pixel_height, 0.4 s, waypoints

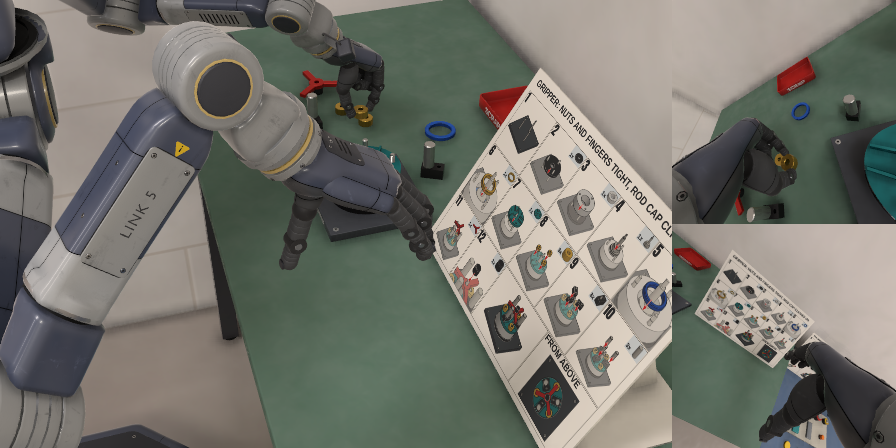R 3 538 619, 0 100 0, 96 0 28, 96, tips 15 -12 123, 21 106 124, 4 106 125, -13 107 122, -28 104 102. L 24 793 1261, -1 100 -1, -83 -1 -56, 11, tips 15 -29 125, 16 -65 126, 7 -45 63, -10 -43 56, -22 -42 51. Base. Camera 865, -1 64 77, 100 2 0

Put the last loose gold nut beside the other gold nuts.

R351244327t500500500 L370092041500509499489t502488496i501512496m500500501r500500500l500500500
